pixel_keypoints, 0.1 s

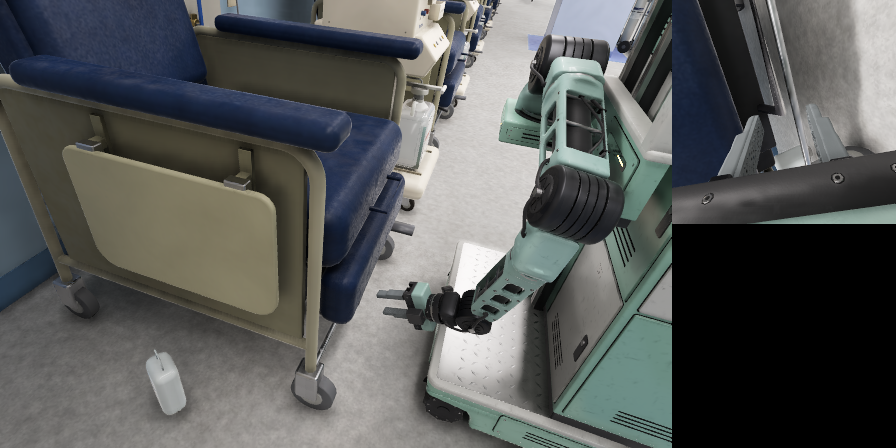R 123 197 992, -80 3 59, 34 85 41, 45. Camera 951, 6 -81 -59

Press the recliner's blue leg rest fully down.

R601625479549596477563644491
